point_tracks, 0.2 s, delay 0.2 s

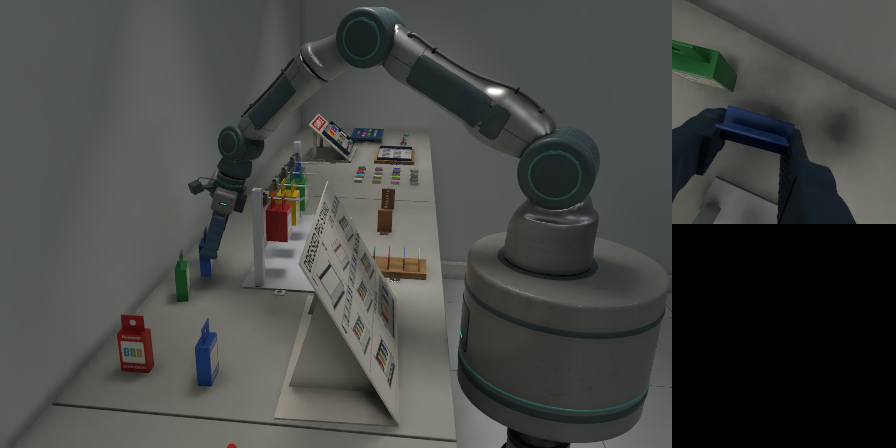R -283 48 1406, -31 90 31, -5 -34 94, 49. Base. Camera 611, 1 -94 -34
0: (224.8, 196.3, 1.369)
1: (209.1, 249.9, 1.374)
2: (213.2, 238.6, 1.439)
base: (0.000, 0.000, 0.000)

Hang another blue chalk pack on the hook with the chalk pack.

0: (231.3, 159.1, 1.358)
1: (215.7, 212.6, 1.368)
2: (219.0, 204.2, 1.423)
